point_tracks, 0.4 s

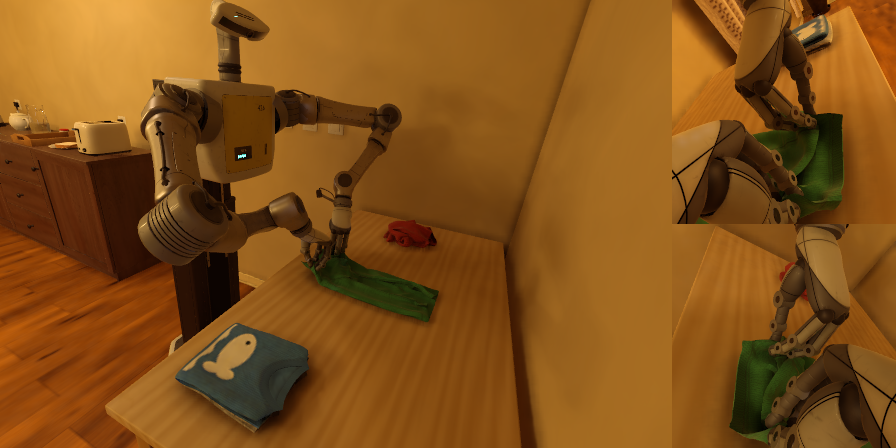R -73 125 968, -13 90 41, 82 -13 55, 0, tips 18 46 132, 26 58 136, 6 59 134, -11 54 131. L -8 87 1064, -13 90 41, -5 -42 91, 0, tips 18 -47 132, 28 -60 136, 6 -61 135, -12 -55 131. Base. Camera 1313, 8 -92 -39
0: (316.0, 228.5, 0.919)
1: (309.1, 263.2, 0.963)
2: (314.6, 261.9, 0.974)
3: (0.018, 0.046, 0.132)
4: (0.026, 0.058, 0.136)
5: (0.006, 0.059, 0.134)
6: (-0.011, 0.054, 0.131)
10: (337.3, 216.6, 1.016)
11: (332.5, 246.9, 1.073)
12: (332.8, 249.7, 1.055)
13: (0.018, -0.047, 0.132)
14: (0.028, -0.060, 0.136)
15: (0.006, -0.061, 0.135)
16: (-0.012, -0.055, 0.131)
base: (0.000, 0.000, 0.000)

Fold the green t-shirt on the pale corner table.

0: (325.0, 220.2, 0.895)
1: (316.0, 255.6, 0.940)
2: (321.4, 254.3, 0.952)
3: (0.021, 0.070, 0.120)
4: (0.021, 0.040, 0.128)
5: (0.006, 0.052, 0.131)
10: (345.6, 208.8, 0.991)
11: (338.9, 239.6, 1.051)
12: (338.9, 242.4, 1.033)
13: (0.021, -0.072, 0.120)
14: (0.021, -0.042, 0.128)
15: (0.006, -0.052, 0.131)
